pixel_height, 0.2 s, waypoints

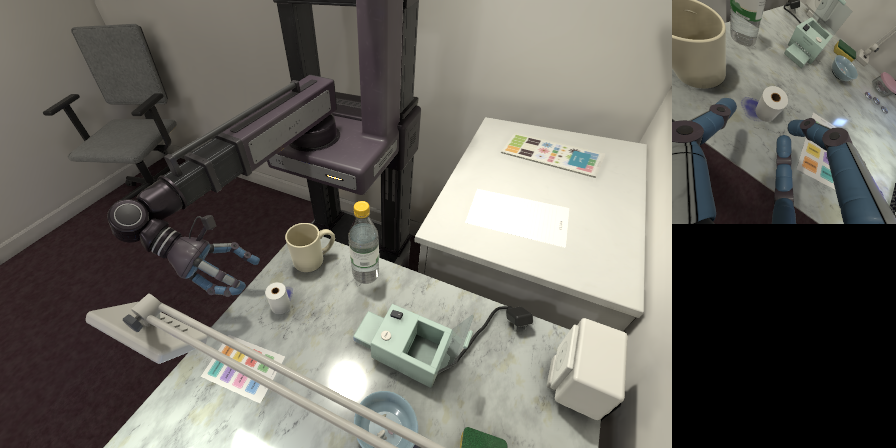R -262 591 450, 78 58 -25, -31 1 -95, 46, tips 0 -67 147, 12 7 146, -10 6 147. Camera 681, -7 69 72, 100 10 0

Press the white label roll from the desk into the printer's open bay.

R242291060500500501499t500500500i500500500m500500500
